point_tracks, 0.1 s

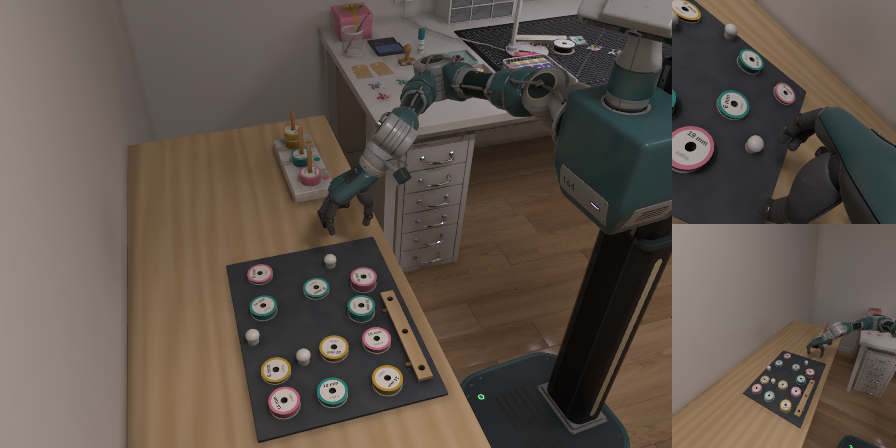R 28 0 1313, 2 77 64, -97 18 -18, 63, tips 15 8 124, 24 86 126, 6 86 125, -10 40 66, -21 39 59. Base. Camera 948, -3 -76 -64
0: (347.0, 178.2, 1.237)
1: (365.8, 219.5, 1.321)
2: (329.2, 226.4, 1.306)
3: (0.015, 0.008, 0.124)
4: (0.024, 0.086, 0.126)
5: (0.006, 0.086, 0.125)
6: (-0.010, 0.040, 0.066)
7: (-0.021, 0.039, 0.059)
base: (0.000, 0.000, 0.000)

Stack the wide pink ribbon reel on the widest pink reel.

0: (356.4, 201.5, 1.208)
1: (375.1, 242.0, 1.293)
2: (337.8, 249.6, 1.278)
3: (0.015, 0.007, 0.124)
4: (0.024, 0.086, 0.125)
